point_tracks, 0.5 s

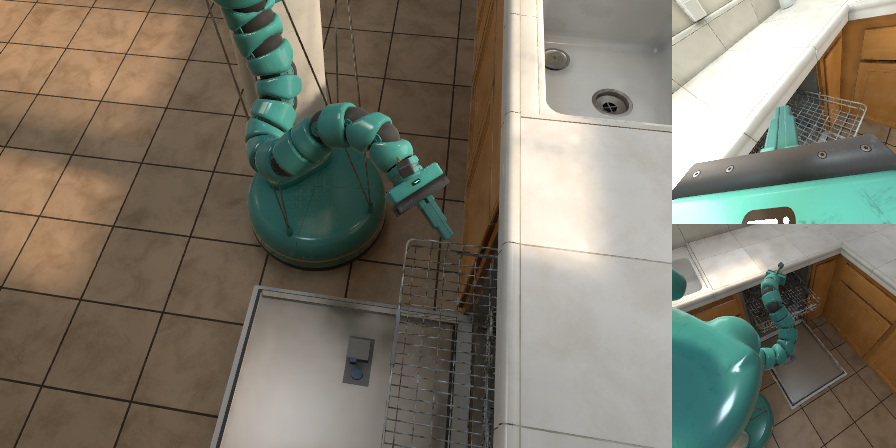R 204 15 1033, 54 83 -10, -84 53 -13, 0. Camera 1925, -4 -53 -85
0: (408.5, 178.3, 1.045)
1: (448.6, 228.4, 1.034)
2: (440.0, 234.1, 1.032)

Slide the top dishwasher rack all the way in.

0: (337.7, 203.5, 1.035)
1: (390.5, 240.8, 1.021)
2: (383.5, 249.0, 1.020)
